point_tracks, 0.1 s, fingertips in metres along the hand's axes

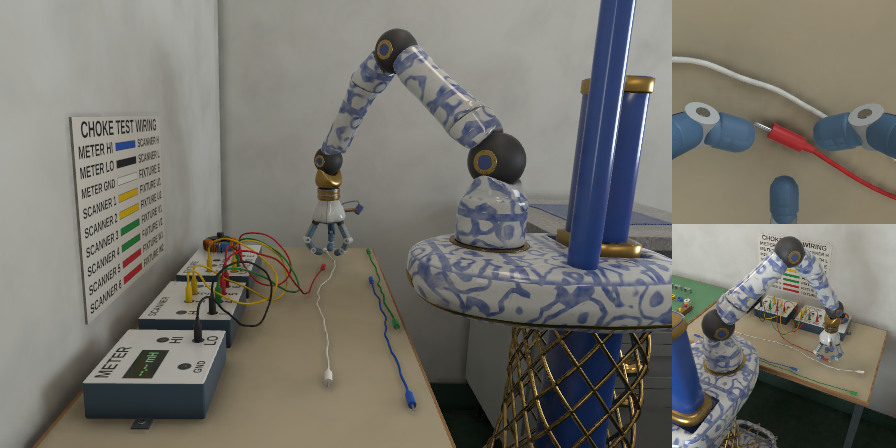R -19 80 1373, 0 98 22, -11 22 -97, 38, tips 0 -27 133, 24 13 133, -23 14 132. Base. Camera 1210, 3 -98 -21
0: (327.7, 208.9, 1.347)
1: (329.2, 249.7, 1.401)
2: (326.5, 255.6, 1.345)
3 thumb: (0.000, -0.027, 0.133)
4 index: (0.024, 0.013, 0.133)
5 middle: (-0.023, 0.014, 0.132)
base: (0.000, 0.000, 0.000)

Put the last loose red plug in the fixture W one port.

0: (324.5, 208.7, 1.334)
1: (325.1, 250.2, 1.386)
2: (322.3, 255.8, 1.330)
